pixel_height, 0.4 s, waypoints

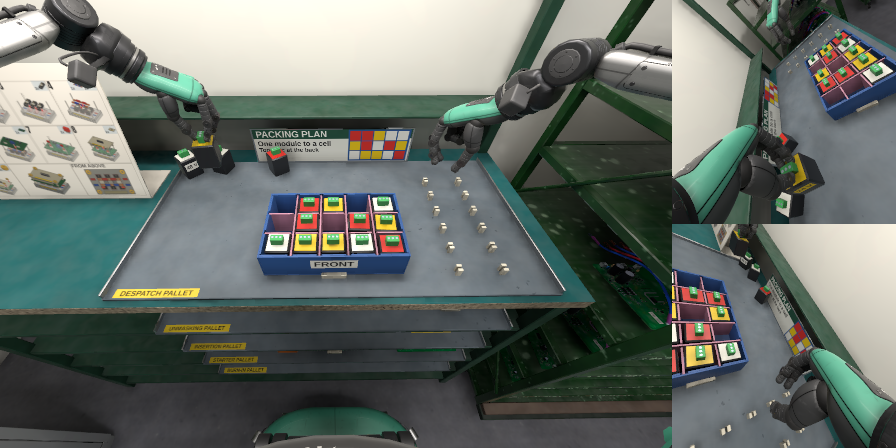R 224 300 434, 0 100 -1, -66 0 76, 25, tips 15 26 125, 24 67 126, 6 66 126, -10 40 66, -21 40 59. L -286 276 498, -5 99 14, -95 -1 -30, 8, tips 15 -34 125, 25 -57 126, 6 -59 125, -10 -43 56, -22 -42 51. Base. Head -1 43. Camera 461, 0 75 66, 100 0 0

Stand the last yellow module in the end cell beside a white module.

R446160162500500500500t500500500i500500500m500500500r500500500l500500500 L220143195500444498492t504476491i497514495m499511495r500499500l501501500 B500500500
